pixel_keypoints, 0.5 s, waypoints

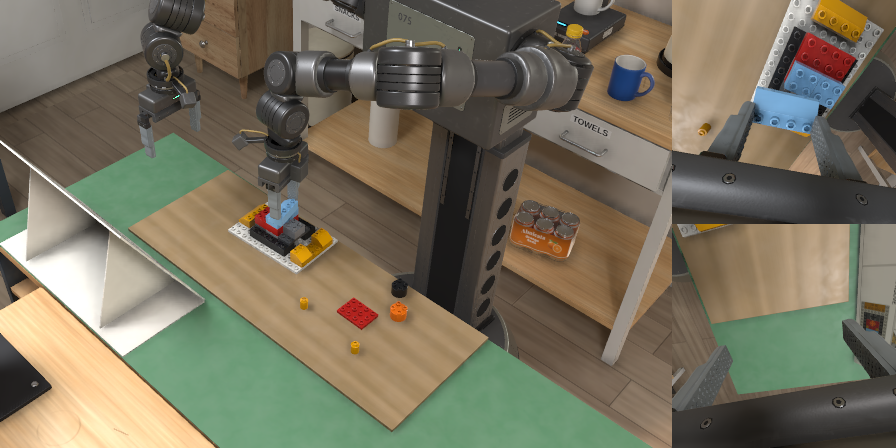R -328 -174 1665, -3 75 66, -63 50 -59, 110. L -101 -40 1610, -3 75 66, 47 -57 67, 56. Base. Camera 1172, 3 -75 -66

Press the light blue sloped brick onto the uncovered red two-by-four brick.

R331294500 L433375531445436526424459534 B500500500
